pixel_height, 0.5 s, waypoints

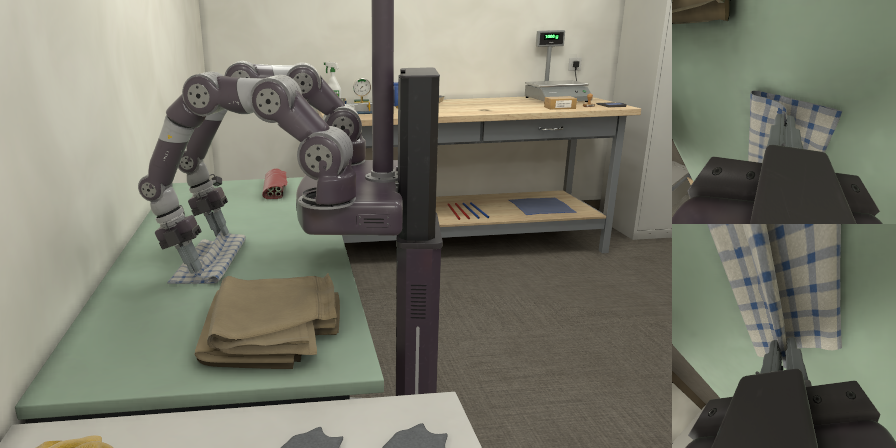R -347 571 1628, 32 95 -3, -94 32 10, 11. L -370 576 1383, 34 94 -4, -93 34 11, 3. Base. Camera 759, -1 32 95, 100 2 0

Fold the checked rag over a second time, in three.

R220232184500500499491 L193267180500500500498 B500500500
